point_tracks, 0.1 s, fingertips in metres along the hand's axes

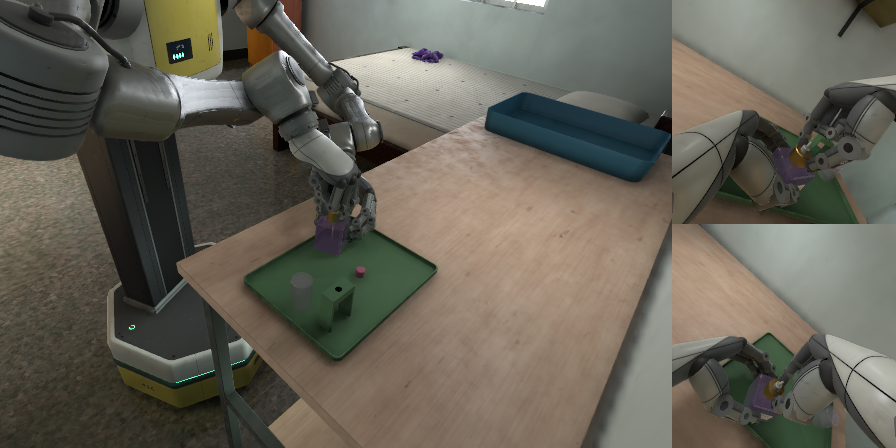R -5 -21 685, -7 81 59, 84 36 -40, 8, tips 16 33 134, 18 66 134, 7 49 67, -11 46 61. L 1 0 720, -45 76 -46, -89 -33 32, 47, tips 13 -17 134, 25 -80 135, 7 -80 135, -11 -78 132. Camera 478, 8 -80 -59
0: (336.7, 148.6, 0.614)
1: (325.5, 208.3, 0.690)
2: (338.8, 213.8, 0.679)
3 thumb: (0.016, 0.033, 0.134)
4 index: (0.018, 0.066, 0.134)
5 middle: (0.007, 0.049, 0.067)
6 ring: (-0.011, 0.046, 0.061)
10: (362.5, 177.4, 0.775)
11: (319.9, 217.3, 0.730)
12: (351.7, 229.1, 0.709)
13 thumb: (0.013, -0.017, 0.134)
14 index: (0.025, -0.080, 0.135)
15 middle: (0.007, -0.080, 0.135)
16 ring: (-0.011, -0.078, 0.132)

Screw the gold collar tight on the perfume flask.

0: (337.3, 148.3, 0.615)
1: (327.7, 208.7, 0.689)
2: (337.1, 212.6, 0.681)
3 thumb: (0.018, 0.057, 0.125)
4 index: (0.020, 0.047, 0.127)
5 middle: (0.007, 0.048, 0.068)
6 ring: (-0.011, 0.046, 0.060)
10: (361.7, 177.7, 0.774)
11: (322.5, 219.0, 0.727)
12: (347.5, 228.3, 0.711)
13 thumb: (0.010, -0.052, 0.125)
14 index: (0.024, -0.060, 0.131)
15 middle: (0.006, -0.069, 0.132)
16 ring: (-0.011, -0.072, 0.130)
